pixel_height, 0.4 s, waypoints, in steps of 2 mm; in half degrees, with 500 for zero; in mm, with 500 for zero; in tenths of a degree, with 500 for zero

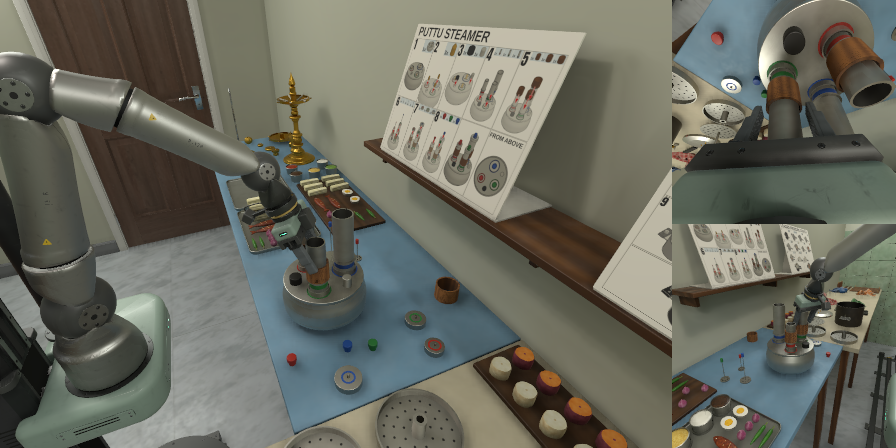R -65 478 638, 41 91 -6, 15 0 99, 61. Base. Camera 1510, -2 52 85, 100 4 0

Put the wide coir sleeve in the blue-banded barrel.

R315232550 B500500500
